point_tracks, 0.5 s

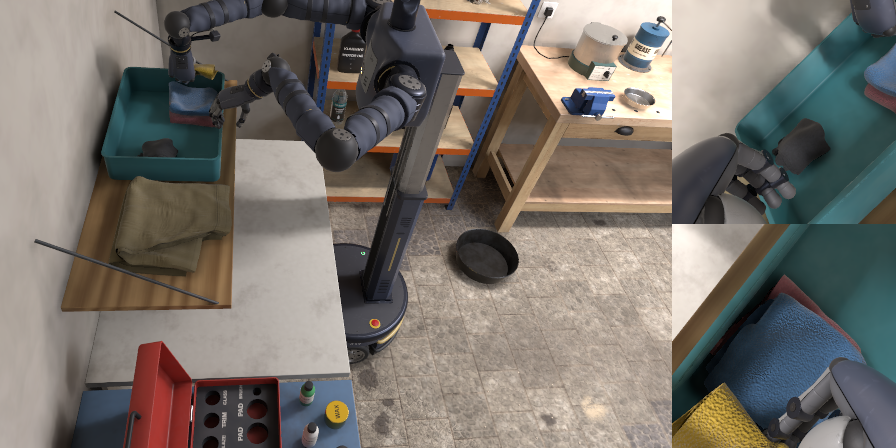R -465 -482 1703, -17 -14 98, -3 99 14, 1, tips 15 30 125, 24 45 124, 5 48 126, -13 47 122, -27 49 110. L -292 -284 1474, -21 65 72, 97 20 11, 32, tips 15 -23 124, 21 -70 126, 4 -70 125, -13 -71 122, -27 -73 109. Base. Camera 2204, 13 -67 -73
0: (185.4, 66.5, 1.586)
1: (189.4, 68.5, 1.702)
2: (189.5, 75.3, 1.705)
3: (0.015, 0.030, 0.125)
4: (0.024, 0.045, 0.124)
5: (0.005, 0.048, 0.126)
6: (-0.013, 0.047, 0.122)
7: (-0.027, 0.049, 0.110)
10: (232.6, 83.4, 1.387)
11: (238.7, 122.1, 1.477)
12: (219.9, 118.0, 1.472)
13: (0.015, -0.023, 0.124)
14: (0.021, -0.070, 0.126)
15: (0.004, -0.070, 0.125)
16: (-0.013, -0.071, 0.122)
17: (-0.027, -0.073, 0.109)
base: (0.000, 0.000, 0.000)

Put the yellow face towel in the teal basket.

0: (185.3, 69.5, 1.578)
1: (189.3, 71.5, 1.694)
2: (189.3, 77.9, 1.697)
3: (0.017, 0.058, 0.115)
4: (0.020, 0.036, 0.120)
5: (0.005, 0.041, 0.122)
7: (-0.028, 0.049, 0.109)
10: (232.6, 83.4, 1.387)
11: (238.7, 122.1, 1.477)
12: (220.0, 118.0, 1.472)
13: (0.015, -0.022, 0.124)
14: (0.020, -0.070, 0.125)
15: (0.005, -0.070, 0.125)
